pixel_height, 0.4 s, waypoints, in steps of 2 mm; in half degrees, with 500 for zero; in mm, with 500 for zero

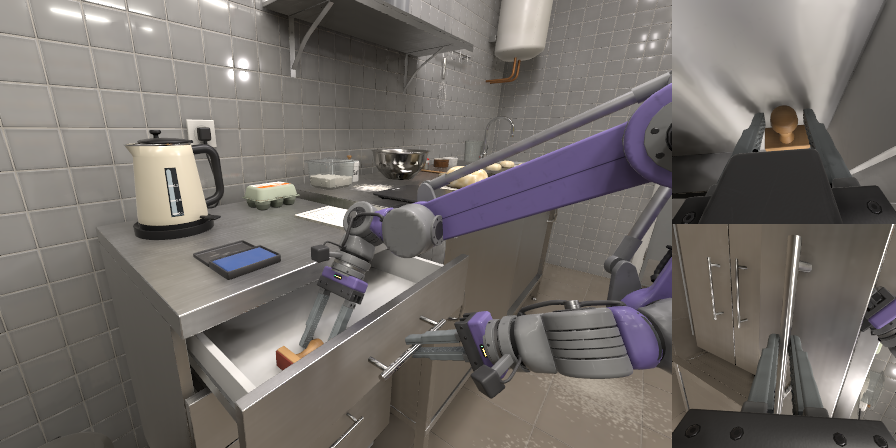R 136 351 442, -62 50 60, -36 -86 35, 12. L -35 365 456, -39 82 -41, 72 -1 -69, 44. Camera 1110, 0 29 96, 100 0 0

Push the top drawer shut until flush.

R415345380500500500488 L321319397
